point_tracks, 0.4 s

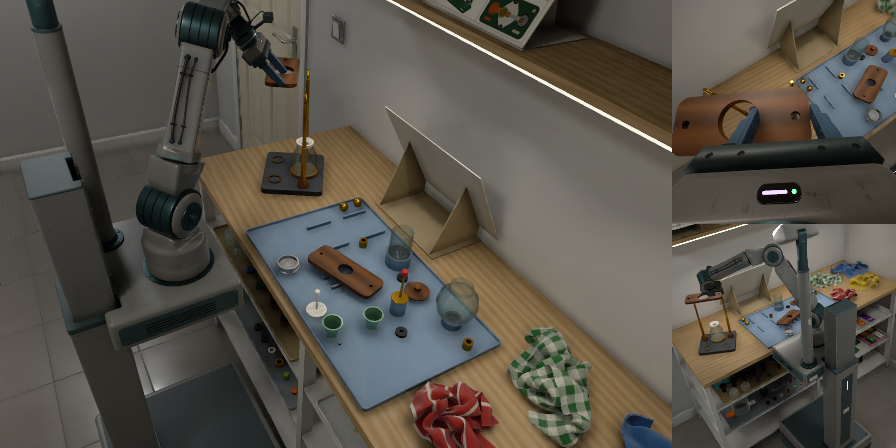R -157 -424 1524, 62 61 49, 0 63 -78, 72. Base. Camera 1024, 7 -78 -63
0: (250.7, 42.0, 1.466)
1: (281.3, 68.3, 1.560)
2: (278.7, 81.4, 1.488)
base: (0.000, 0.000, 0.000)

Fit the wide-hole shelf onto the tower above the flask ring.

0: (272.2, 46.8, 1.469)
1: (301.4, 72.4, 1.562)
2: (299.9, 85.4, 1.499)
